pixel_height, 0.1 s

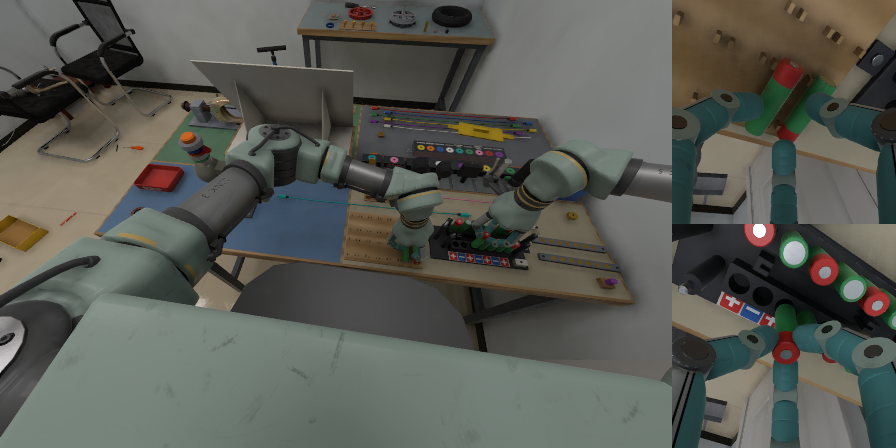R 389 516 276, 0 100 0, 99 0 -14, 12, tips 0 -13 146, 13 8 146, -12 8 146. L 205 571 264, 21 98 -3, 60 -11 79, 33, tips 0 25 147, 21 -12 147, -21 -12 146. Base. Camera 615, 0 86 51, 100 0 0

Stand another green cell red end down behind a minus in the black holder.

R483235091500500500488t500516491i481489487m518490489 L407249029500500500499t500500500i500500500m500501500 B500500500
